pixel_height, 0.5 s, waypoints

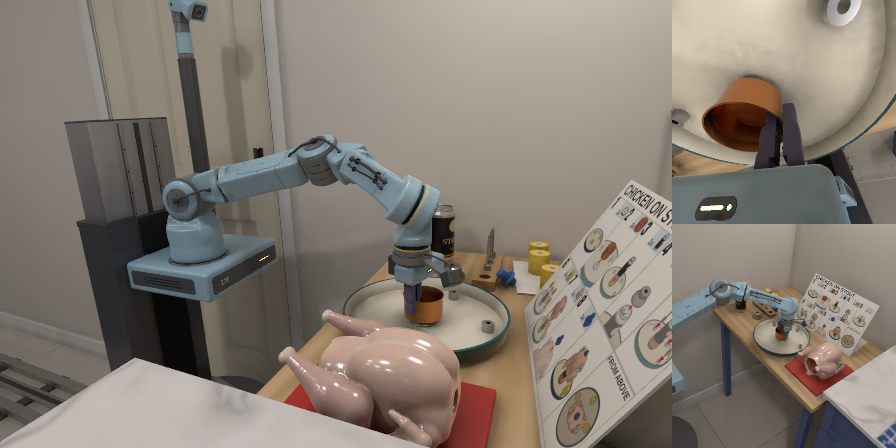R 122 352 695, 0 100 0, -71 0 -71, 4. Base. Camera 401, -1 26 97, 100 5 0

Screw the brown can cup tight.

R411305049500508500496 B500500500
